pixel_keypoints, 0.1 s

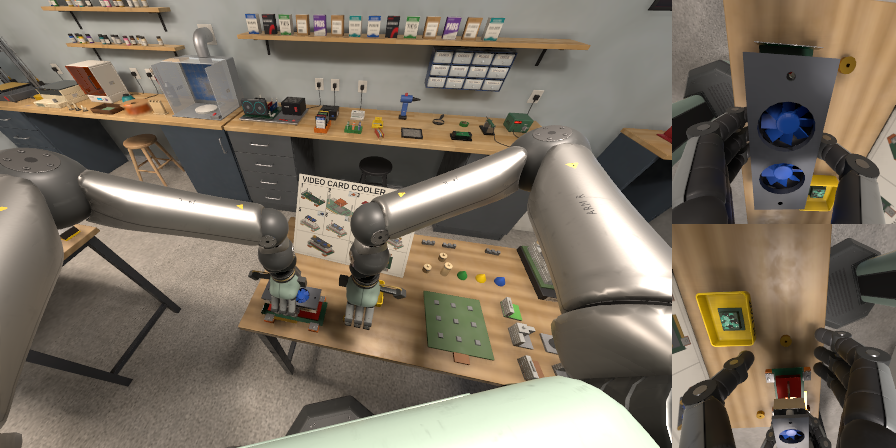R 64 220 606, 0 69 73, -19 71 -67, 69, tips 0 -44 145, 23 43 147, 0 43 147, -23 43 147. L -127 216 656, 0 66 75, 20 -73 65, 50, tips 0 35 144, 23 -33 147, 0 -33 147, -23 -33 147. Base. Head -10 46. Camera 709, 0 -69 -72

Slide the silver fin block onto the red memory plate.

R527587500524595504520646495t500500500i500500500m500500500r500501500 L449580504459596496453623511t500474492i500516496m500515496r500516496 B500500500
